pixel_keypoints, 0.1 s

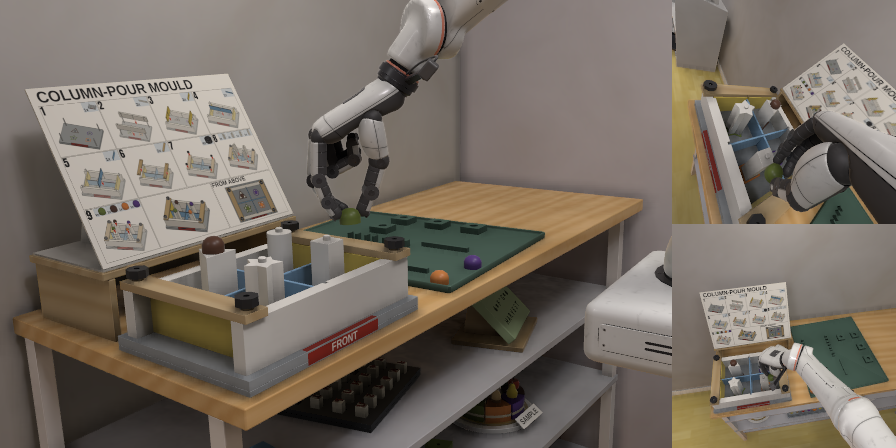R 21 -29 1168, 5 97 23, -100 4 5, 15, tips 21 46 176, 34 88 178, 8 79 178, -14 60 80, -31 59 72. Base. Camera 426, -4 -97 -23

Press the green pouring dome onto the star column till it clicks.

R483352465494472465480472465t502521494i498487496m500491495r500500500l501500501 B500500500
